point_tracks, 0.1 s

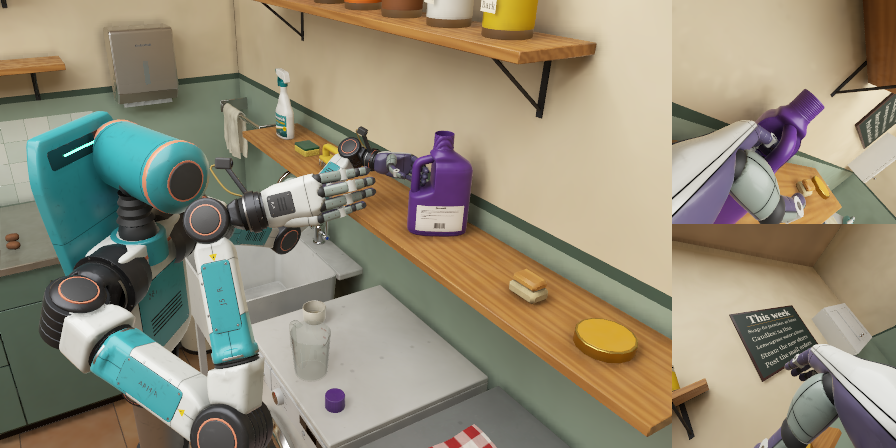R 9 -70 957, 73 -22 65, 65 -10 -76, 93, tips 15 -10 122, 21 103 119, 4 105 123, -13 105 119, -28 101 98. L 207 -135 1573, 30 50 -81, -95 13 -27, 51, tips 15 -15 122, 21 -82 123, 4 -80 123, -12 -81 120, -27 -83 106. Camera 1202, 0 -90 -44
0: (282.3, 194.0, 0.879)
1: (318.6, 184.9, 1.000)
2: (364.2, 174.1, 0.914)
3: (0.015, -0.010, 0.122)
4: (0.021, 0.103, 0.119)
5: (0.004, 0.105, 0.123)
6: (-0.013, 0.105, 0.119)
7: (-0.028, 0.101, 0.098)
10: (395.2, 154.2, 1.671)
11: (400.1, 174.0, 1.564)
12: (424.6, 171.1, 1.583)
13: (0.015, -0.015, 0.122)
14: (0.021, -0.082, 0.123)
15: (0.004, -0.080, 0.123)
16: (-0.012, -0.081, 0.120)
17: (-0.027, -0.083, 0.106)

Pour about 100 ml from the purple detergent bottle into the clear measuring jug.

0: (281.7, 194.2, 0.878)
1: (318.1, 185.0, 0.999)
2: (363.7, 174.2, 0.913)
10: (395.3, 154.6, 1.667)
11: (400.4, 174.4, 1.560)
12: (424.5, 171.6, 1.579)
14: (0.021, -0.080, 0.123)
17: (-0.027, -0.082, 0.107)
